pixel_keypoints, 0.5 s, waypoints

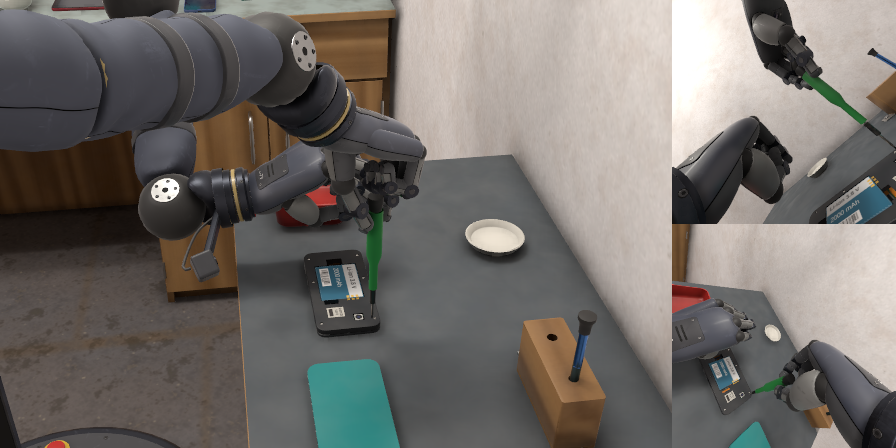R 35 -9 852, 8 85 53, 78 -38 50, 1, tips 14 38 124, 15 62 125, 7 45 62, -10 43 56, -21 40 52. L 41 -23 984, 85 29 44, -51 69 52, 0, tips 21 -44 81, 17 -48 124, 6 -44 74, -10 -40 66, -23 -38 60. Base. Camera 1489, -1 -83 -56

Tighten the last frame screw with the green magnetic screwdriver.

R530319491535492496541478498t503518493i503480493m500500501r499499500l501500500 L442417501t500500500i500500501m500500501r500500500l500500500 B500500500
